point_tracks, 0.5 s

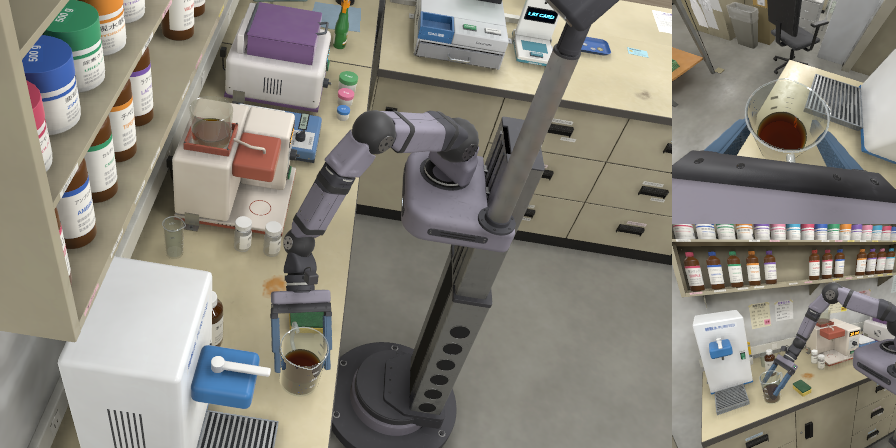R -75 315 1544, 3 100 -7, -98 2 -20, 100. Camera 2204, 13 -70 -70
0: (300.0, 310.2, 1.552)
1: (328.0, 363.0, 1.555)
2: (274.6, 366.0, 1.532)

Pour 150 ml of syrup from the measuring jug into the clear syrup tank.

0: (302.2, 296.0, 1.517)
1: (328.6, 350.1, 1.519)
2: (278.6, 352.8, 1.497)
